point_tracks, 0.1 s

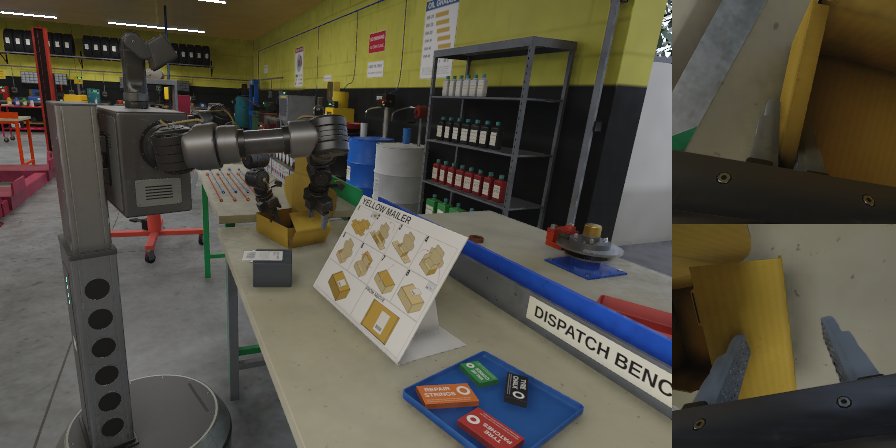R -66 -14 1549, -5 73 68, 63 56 -54, 64. L -243 -9 1793, 30 80 51, 62 25 -75, 9. Base. Camera 1327, 5 -96 -28
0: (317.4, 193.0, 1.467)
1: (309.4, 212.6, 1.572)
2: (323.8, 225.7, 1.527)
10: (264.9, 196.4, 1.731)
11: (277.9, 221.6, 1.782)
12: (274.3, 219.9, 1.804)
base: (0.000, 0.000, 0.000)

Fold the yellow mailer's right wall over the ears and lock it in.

0: (308.9, 191.4, 1.496)
1: (304.8, 211.7, 1.602)
2: (319.2, 223.0, 1.553)
10: (264.3, 201.2, 1.737)
11: (278.4, 225.2, 1.791)
12: (275.2, 223.6, 1.811)
